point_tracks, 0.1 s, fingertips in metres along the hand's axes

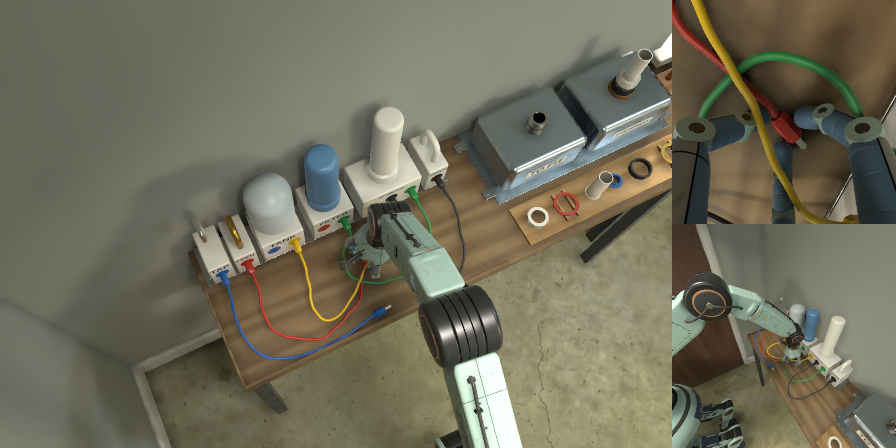R 72 75 1473, -13 32 94, -17 -94 30, 28, tips 0 -23 146, 18 8 145, -20 11 145. Base. Camera 1414, -1 -36 -93
0: (375.9, 239.7, 1.360)
1: (368.2, 265.1, 1.466)
2: (364.4, 245.4, 1.480)
3 thumb: (0.000, -0.023, 0.146)
4 index: (0.018, 0.008, 0.145)
5 middle: (-0.020, 0.011, 0.145)
base: (0.000, 0.000, 0.000)

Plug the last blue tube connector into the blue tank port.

0: (375.5, 239.3, 1.361)
1: (368.6, 269.5, 1.463)
2: (363.2, 240.3, 1.485)
3 thumb: (0.000, -0.034, 0.147)
4 index: (0.030, 0.018, 0.147)
5 middle: (-0.029, 0.018, 0.147)
